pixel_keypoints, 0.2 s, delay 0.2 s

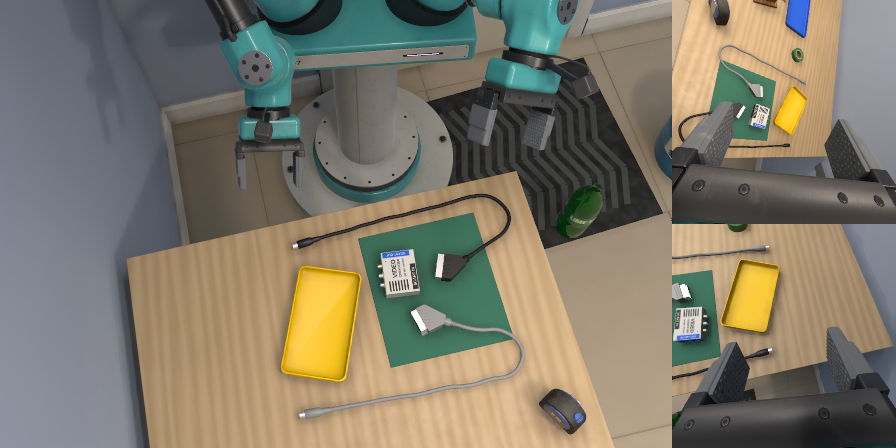R -108 -74 1287, 0 96 27, -98 5 -18, 80. L 243 -124 1108, -18 94 29, -86 -1 -51, 94. Camera 1358, -5 -39 -92

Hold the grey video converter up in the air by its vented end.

R478377511510478515451484519 L691242500639365500699372500
